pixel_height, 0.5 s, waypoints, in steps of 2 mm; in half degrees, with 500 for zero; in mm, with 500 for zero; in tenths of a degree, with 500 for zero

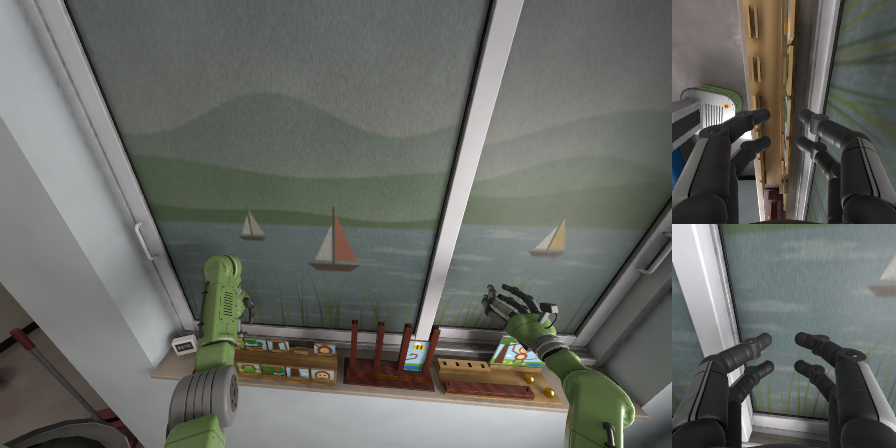R 451 458 471, -5 0 100, 100 0 5, 25, tips 19 -21 146, 18 20 146, -18 20 146, -18 -20 147. L -316 650 518, 1 100 4, 8 -4 100, 31, tips 18 24 147, 18 -23 147, -18 -23 147, -18 24 147. Base. Camera 1720, 0 45 89, 100 0 0

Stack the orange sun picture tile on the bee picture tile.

R496293632500500500499t500500500i500500500m500500500r500500500 L207332505499500501501t500500500i500500500m500500500r500501500 B500500500
